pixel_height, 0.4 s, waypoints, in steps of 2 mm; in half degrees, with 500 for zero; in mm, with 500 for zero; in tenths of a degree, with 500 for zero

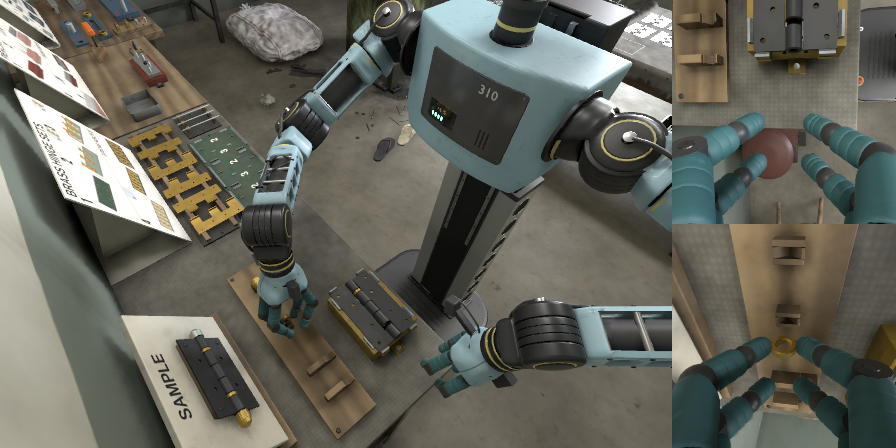R -81 678 295, 11 94 -33, 78 13 62, 17, tips 19 -17 132, 19 16 131, -19 15 131, -19 -15 131. L 182 633 200, -31 94 14, 78 17 61, 28, tips 18 22 131, 19 -22 131, -19 -22 131, -19 22 131. Base. Camera 1565, 1 79 62, 100 -1 0

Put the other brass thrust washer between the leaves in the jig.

R334318456501500499484t500501500i500497500m500500500r500500500 L442364466t500501500i500500499m500500500r500500500 B500500500
